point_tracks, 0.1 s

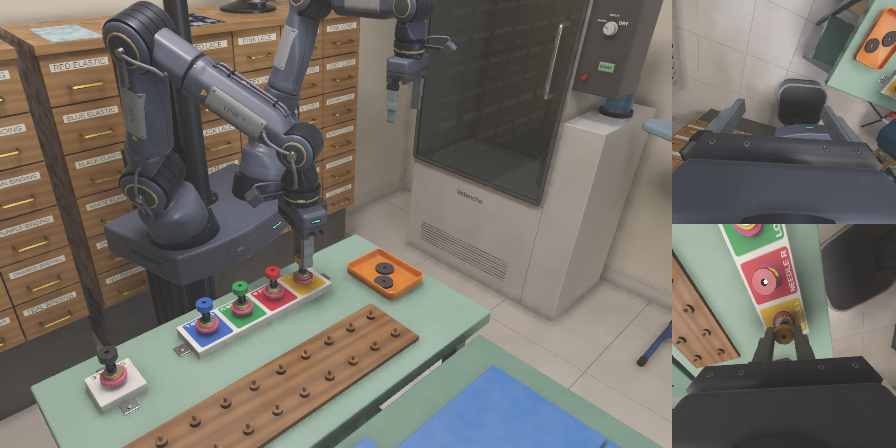R -63 62 979, -2 86 50, -49 -45 75, 27. L 156 -259 1170, -1 86 51, -54 42 -73, 110. Base. Camera 624, 1 -86 -50
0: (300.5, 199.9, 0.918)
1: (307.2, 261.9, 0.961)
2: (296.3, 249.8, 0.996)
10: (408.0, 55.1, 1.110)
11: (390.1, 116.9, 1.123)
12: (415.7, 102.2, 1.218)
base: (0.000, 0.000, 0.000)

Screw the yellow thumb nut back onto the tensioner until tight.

0: (300.8, 200.2, 0.919)
1: (301.9, 259.0, 0.970)
2: (302.0, 253.2, 0.988)
10: (407.9, 55.0, 1.110)
11: (390.2, 116.9, 1.123)
12: (415.7, 102.1, 1.218)
